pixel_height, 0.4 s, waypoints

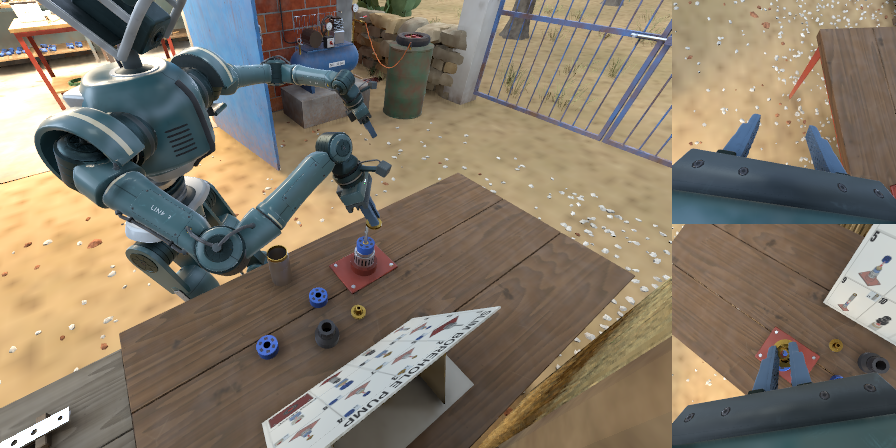R 90 504 556, 46 88 -8, -17 0 -99, 15. L 125 529 1073, 49 86 11, 23 -1 -97, 64. Base. Camera 725, 0 69 73, 100 1 0

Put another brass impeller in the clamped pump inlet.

R354212211499516501493 L369129196 B500500500
